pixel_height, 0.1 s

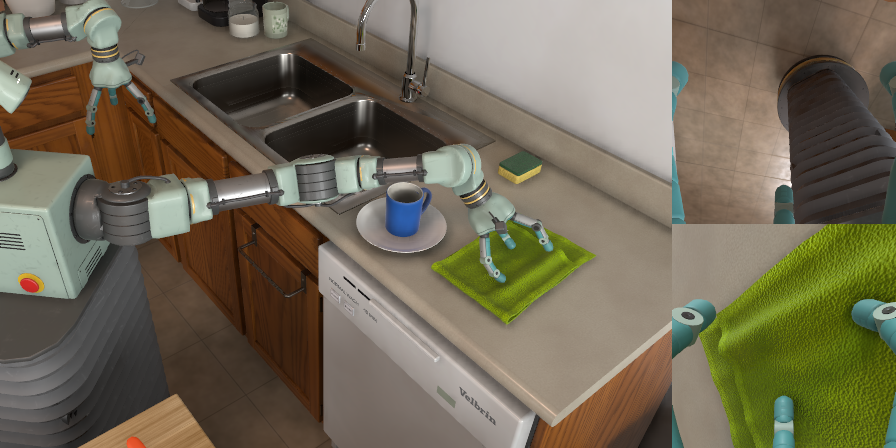R 384 893 1021, 61 76 -24, -70 65 28, 109, tips 0 -63 146, 54 31 146, -54 31 146. L -516 807 1422, 0 100 0, 99 0 -12, 142, tips 0 82 147, 71 -41 147, -71 -41 147. Camera 936, 1 62 78, 100 -1 0

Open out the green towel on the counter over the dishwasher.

R517256038500500500501t500500500i500500500m500500500 L118114130500500500500
